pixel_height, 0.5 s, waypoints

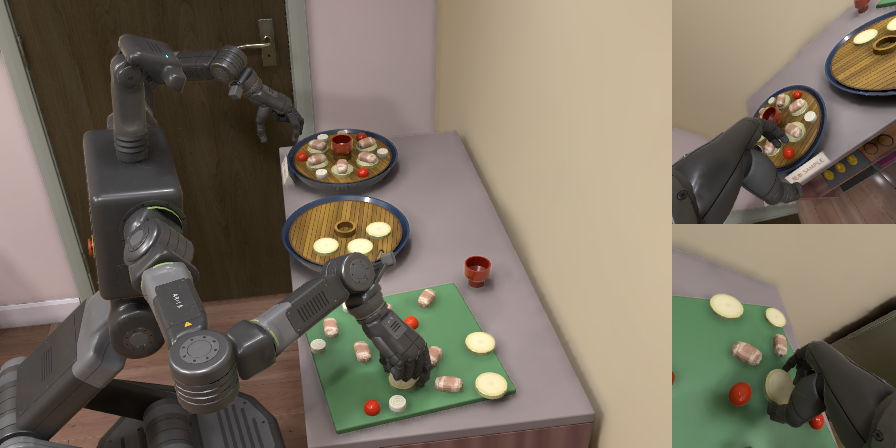R 71 1031 976, 0 100 0, 82 0 -57, 34, tips 15 13 124, 15 80 125, 6 44 71, -10 40 63, -21 39 57. L -189 944 1714, 0 100 0, -100 0 -5, 62, tips 15 -8 124, 24 -85 126, 6 -86 126, -10 -40 66, -22 -39 60. Base. Camera 1063, -3 58 81, 100 5 0

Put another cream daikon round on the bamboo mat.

R404364054500500500496t500502500i501497500m500500501r500500500l500500500 L279136118500500500501t500501500i500500500m500500500r500500500l500500500 B500500500
